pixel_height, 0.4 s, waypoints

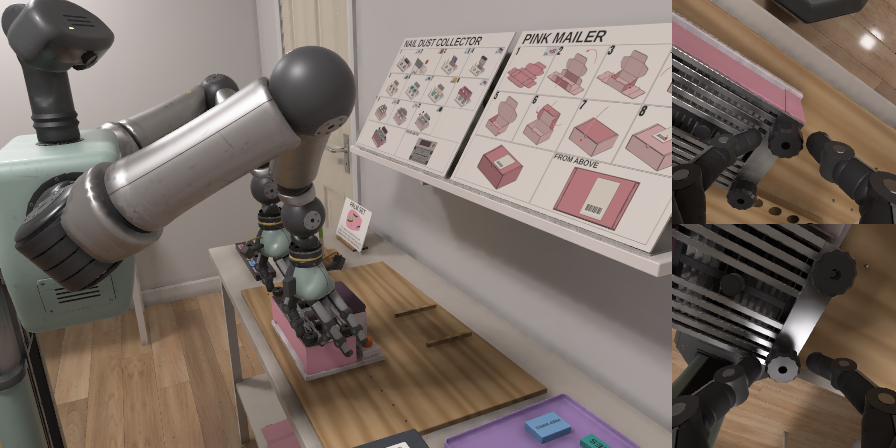R -68 506 856, 0 100 1, 79 0 -61, 34, tips 0 -27 145, 23 102 129, 0 25 147, -23 102 130. L -150 506 1056, 1 100 0, -78 1 63, 33, tips 0 26 145, 23 -101 131, 0 -25 146, -23 -103 129. Base. Camera 614, -1 32 95, 100 4 0

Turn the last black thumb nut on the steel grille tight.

R310333108500454500501t500501500i500500501m500500500r500500500 L277287108500453500499t500500500i500498498m500500500r500500500 B500500500
